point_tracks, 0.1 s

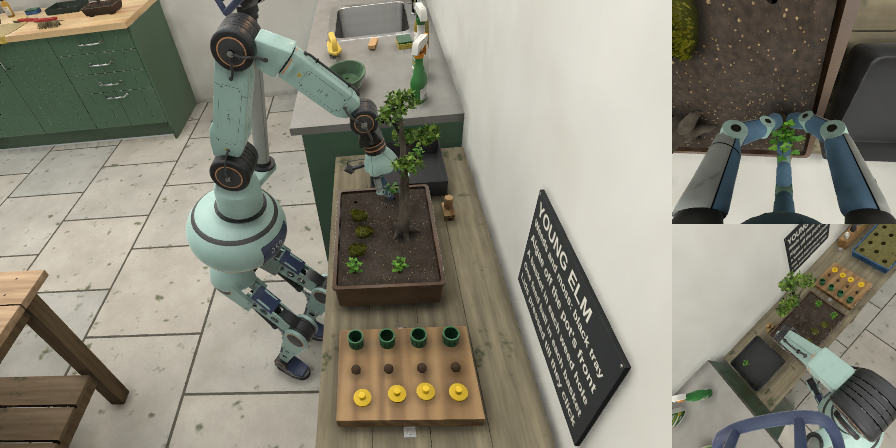R 161 -91 1259, 36 72 60, 51 -69 52, 17, tips 0 -11 146, 10 6 146, -23 13 147. Base. Camera 911, -12 -73 -68
0: (378.4, 157.8, 1.187)
1: (388.0, 195.6, 1.249)
2: (393.7, 187.3, 1.268)
3: (0.000, -0.011, 0.146)
4: (0.010, 0.006, 0.146)
5: (-0.023, 0.013, 0.147)
base: (0.000, 0.000, 0.000)

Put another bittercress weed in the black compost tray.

0: (378.4, 157.8, 1.187)
1: (388.6, 194.7, 1.251)
2: (393.2, 188.1, 1.267)
3: (0.000, -0.011, 0.147)
4: (0.010, 0.005, 0.147)
5: (-0.013, 0.007, 0.147)
